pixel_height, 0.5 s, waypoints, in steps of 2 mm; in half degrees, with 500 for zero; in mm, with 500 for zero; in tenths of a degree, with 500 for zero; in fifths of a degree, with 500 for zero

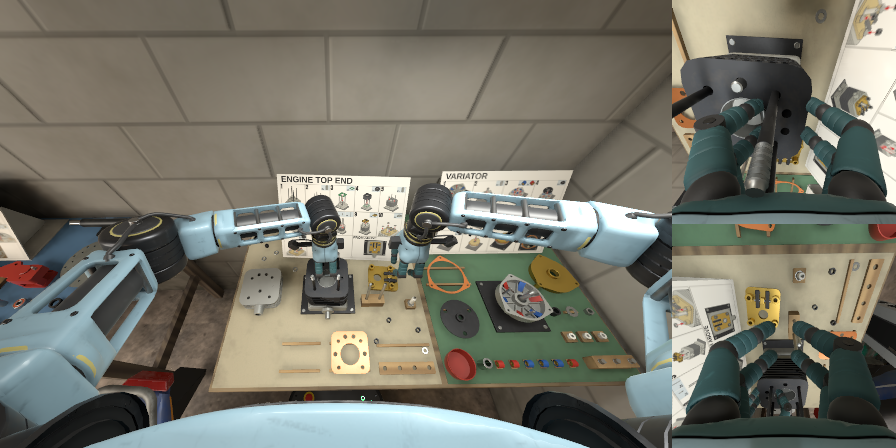R 171 521 274, 0 100 0, 1 0 -100, 17, tips 18 -16 131, 19 17 131, -19 16 131, -19 -16 131. L -28 589 313, 1 100 0, -5 1 100, 38, tips 19 28 130, 19 -26 131, -19 -26 131, -19 26 130. Base. Head 0 52. Camera 1526, 0 79 62, 100 0 0

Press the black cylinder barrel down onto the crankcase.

R402264502500500500501t500499500i500501500m500500500r500500500 L326261473500500501462t500475493i500533488m500534487r500467488 B500500500
